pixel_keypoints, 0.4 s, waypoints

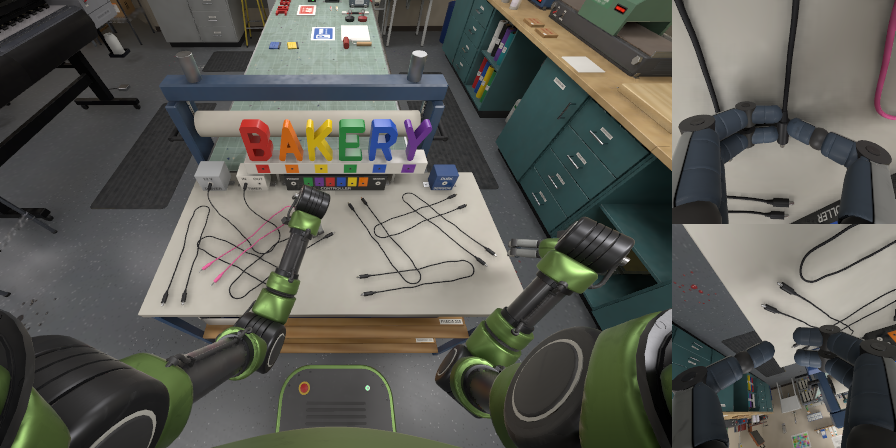R 481 72 663, -12 10 99, -98 -19 -9, 17, tips 0 -17 129, 12 17 131, -12 16 130. L -82 15 871, 6 54 84, -49 -72 50, 5, tips 0 11 127, 12 -10 129, -12 -12 130. Base. Head 0 55. Camera 720, 0 -57 -82

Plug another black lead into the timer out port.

R728540500t500500499i500499500m500500500 L470473499475502496476507501t500497500i500502500m500504498 B500500500
